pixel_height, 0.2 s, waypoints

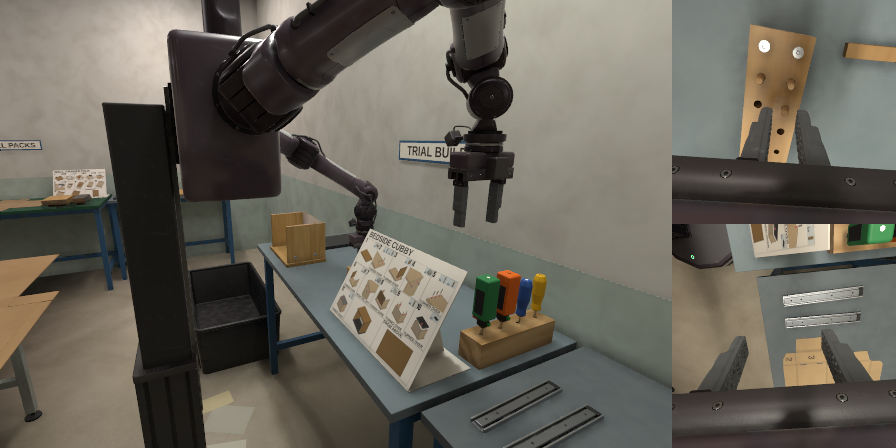R 260 145 621, 0 100 0, 91 0 41, 70. L 108 475 1262, 0 100 0, 91 0 42, 22. Base. Camera 556, 0 24 97, 100 0 0

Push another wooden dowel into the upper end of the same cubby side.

R475217411 L363265069500500500500 B500500500
